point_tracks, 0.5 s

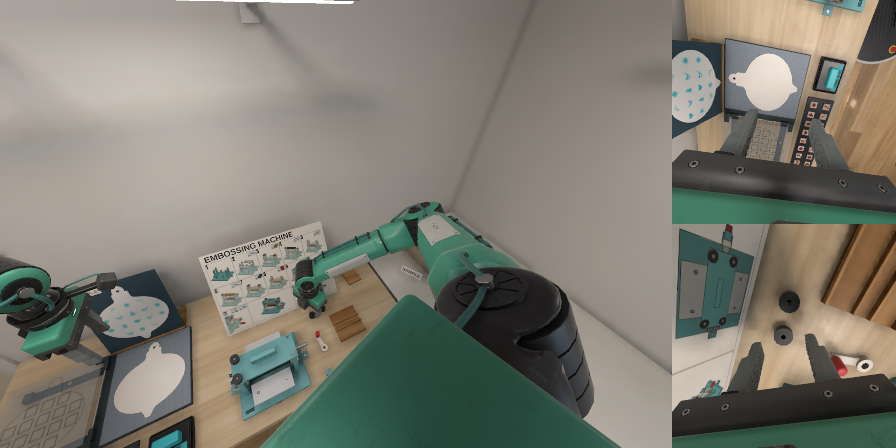R -87 309 854, 0 75 66, 82 37 -43, 48. L -496 246 492, 0 75 66, 43 60 -67, 59. Base. Camera 844, 0 -75 -66
0: (308.2, 290.0, 0.775)
1: (303.5, 304.0, 0.869)
2: (318.2, 314.0, 0.839)
10: (50.2, 312.9, 0.412)
11: (90.9, 360.7, 0.465)
12: (100.4, 324.7, 0.519)
base: (0.000, 0.000, 0.000)

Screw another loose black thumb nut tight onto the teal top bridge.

0: (308.5, 295.3, 0.794)
1: (305.0, 309.0, 0.886)
2: (317.1, 317.3, 0.861)
10: (50.0, 312.9, 0.412)
11: (90.8, 360.7, 0.465)
12: (100.4, 324.7, 0.518)
